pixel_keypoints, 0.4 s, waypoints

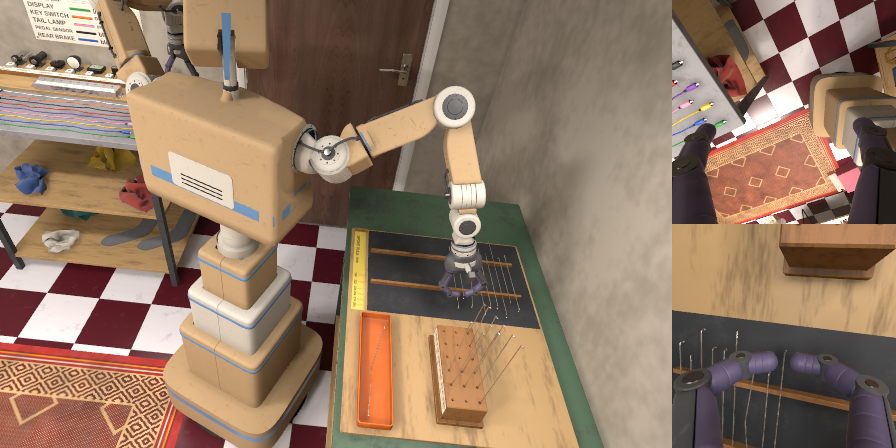R 337 194 1235, 11 86 50, -99 8 8, 10, tips 0 -14 130, 0 13 131. L -534 -495 1627, -9 73 68, 88 37 -29, 126, tips 0 75 146, 0 -74 147. Base. Camera 1030, 9 -73 -68

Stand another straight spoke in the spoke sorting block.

R622570530629613542615613544t500500500i500500500 L343239500364298500332280500 B500500500
